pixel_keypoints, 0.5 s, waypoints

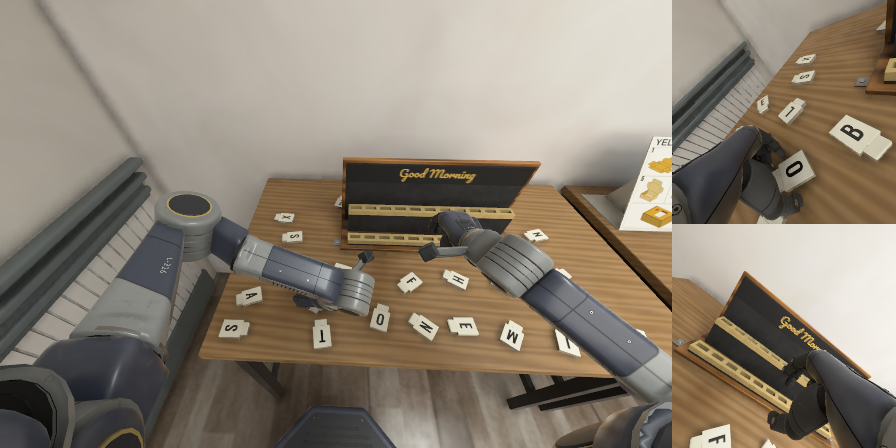R 240 41 574, 1 42 91, 4 -91 42, 42, tips 15 18 125, 23 75 126, 7 75 125, -10 40 66, -21 39 60. L -47 200 635, 4 65 76, 82 41 -39, 38, tips 15 -11 124, 15 -83 125, 6 -44 75, -10 -40 66, -22 -39 60. Base. Camera 1416, 0 -69 -72

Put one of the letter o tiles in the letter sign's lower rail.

R621488502600544495597504503t500500500i500500500m500500500r500500500l500500500 L476580506488619509475606501t500490500i500510500m500500500r500500499l501500499 B500500500
